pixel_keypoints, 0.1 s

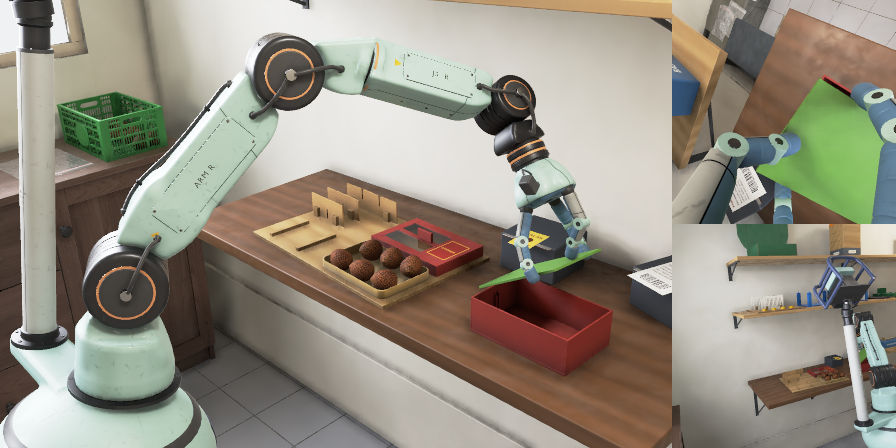R 356 46 1088, 39 91 -16, -46 34 82, 84, tips 0 7 137, 62 35 148, -63 35 148. Base. Camera 675, -5 -91 -41

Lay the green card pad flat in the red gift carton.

R701444501760537506717565495t500500500i494499501m506499502
